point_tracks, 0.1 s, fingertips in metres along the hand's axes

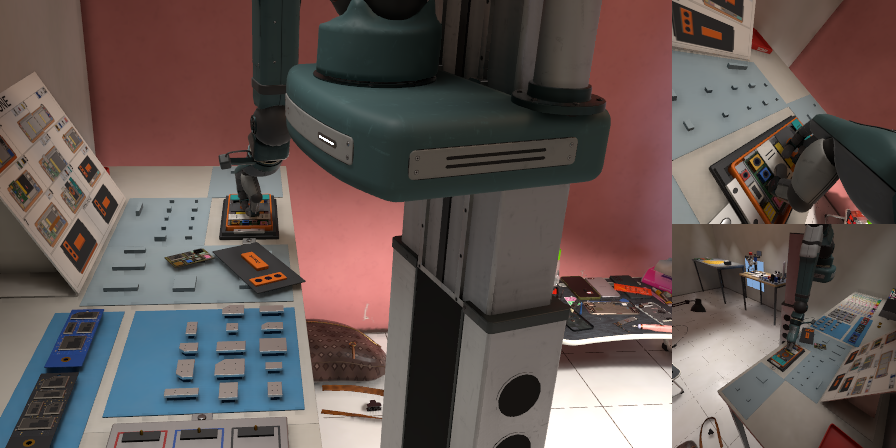R -166 -18 1364, -4 92 38, -37 -37 85, 4, tips 18 34 106, 18 61 108, 7 43 74. Base. Camera 527, 3 -93 -38
0: (247.4, 153.4, 1.318)
1: (249.7, 216.0, 1.354)
2: (246.4, 211.6, 1.374)
3 thumb: (0.018, 0.034, 0.106)
4 index: (0.018, 0.061, 0.108)
5 middle: (0.007, 0.043, 0.074)
base: (0.000, 0.000, 0.000)

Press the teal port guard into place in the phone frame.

0: (247.6, 152.9, 1.322)
1: (249.9, 215.4, 1.358)
2: (246.6, 210.9, 1.378)
3 thumb: (0.018, 0.033, 0.106)
5 middle: (0.007, 0.044, 0.075)
